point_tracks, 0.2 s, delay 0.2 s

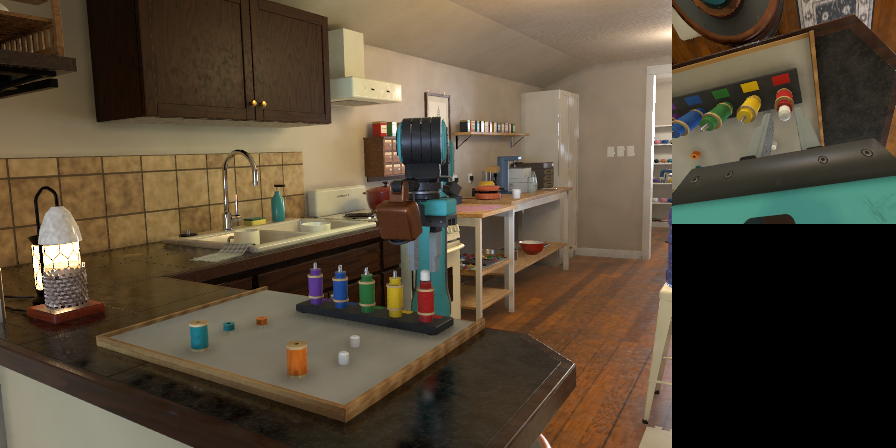R 162 74 1032, 4 99 12, 80 4 -60, 30. Camera 337, -4 -99 -12
0: (422.2, 198.0, 1.018)
1: (411.3, 262.1, 1.047)
2: (435.7, 264.5, 1.017)

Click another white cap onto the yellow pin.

0: (395.6, 204.1, 0.964)
1: (385.0, 271.4, 0.993)
2: (409.9, 274.2, 0.963)
